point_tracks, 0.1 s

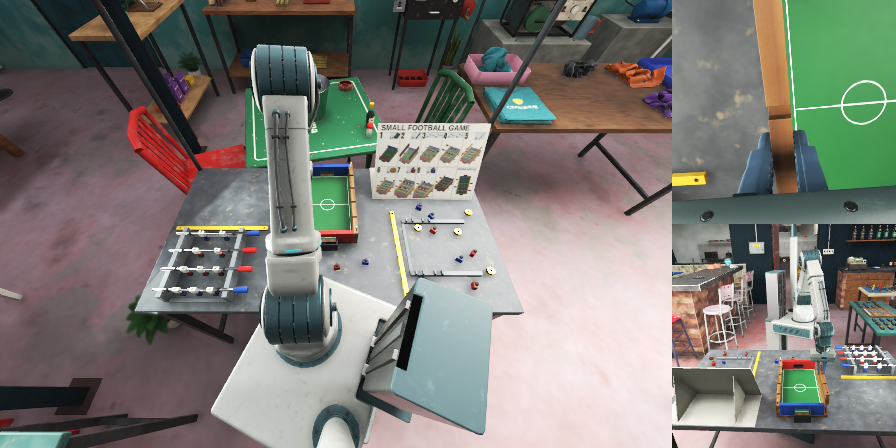R -138 -132 929, 0 56 83, 100 -2 1, 16. Base. Head -67 56. Camera 812, 0 -56 -83
0: (294.3, 164.2, 0.829)
1: (294.0, 188.2, 0.929)
2: (303.4, 188.0, 0.929)
base: (0.000, 0.000, 0.000)
head: (-1.174, 0.979)

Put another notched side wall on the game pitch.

0: (295.2, 169.4, 0.848)
1: (295.8, 192.3, 0.947)
2: (303.0, 192.2, 0.947)
head: (-1.173, 0.978)
